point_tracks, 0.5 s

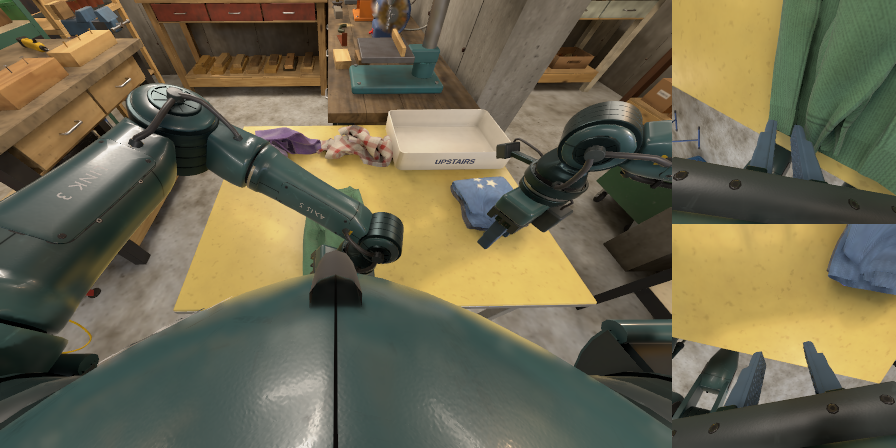R 303 22 433, 0 59 81, 88 -39 28, 45. L -35 129 486, -50 52 69, 87 28 41, 18. Base. Head 0 54. Camera 1323, 0 -58 -81
0: (541.0, 190.0, 0.335)
1: (482.9, 241.6, 0.423)
2: (506.1, 227.7, 0.442)
10: (348.7, 260.9, 0.403)
11: (326.2, 285.3, 0.494)
12: (310.3, 282.2, 0.479)
base: (0.000, 0.000, 0.000)
head: (-0.001, 0.948)

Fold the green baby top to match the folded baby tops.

10: (348.0, 241.2, 0.355)
11: (330.2, 273.5, 0.450)
12: (309.0, 267.9, 0.437)
head: (-0.001, 0.947)
